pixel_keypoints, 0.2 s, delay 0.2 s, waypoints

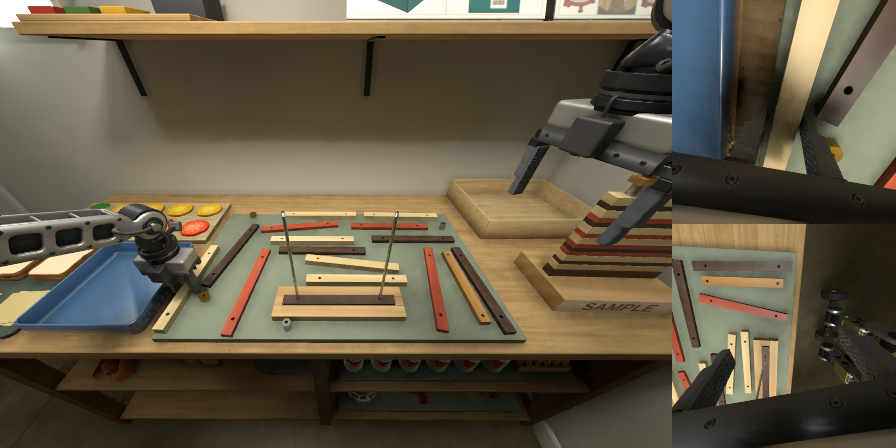R 300 -23 302, 0 79 61, 27 59 -76, 110. L -374 160 560, 0 79 61, 100 2 -3, 38. Base. Head 0 38. Camera 502, 0 -79 -61

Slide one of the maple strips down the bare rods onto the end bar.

R790327503678440502777519501 L328543499355593500346593499
